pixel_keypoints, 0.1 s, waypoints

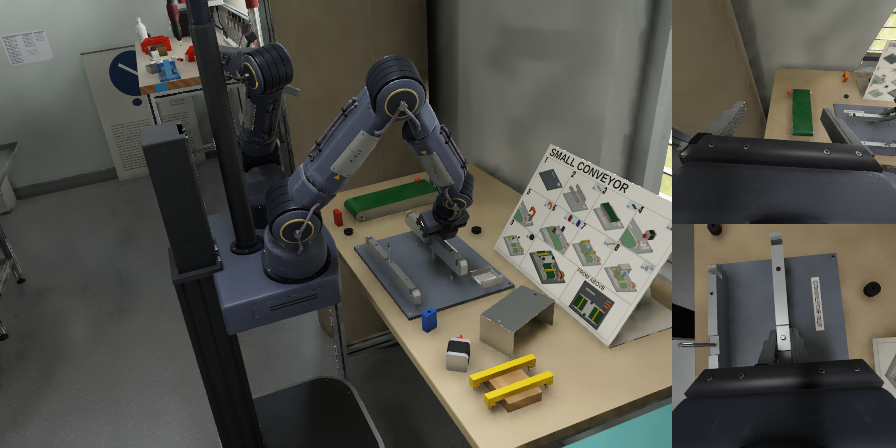R 244 38 1376, -8 50 86, 94 -25 24, 16. L -134 -389 1543, 84 20 50, 36 48 -80, 110. Base. Camera 789, -11 -87 -47

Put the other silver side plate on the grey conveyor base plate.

R608502509592538512599534508 L413271500459302500445283500 B500500500
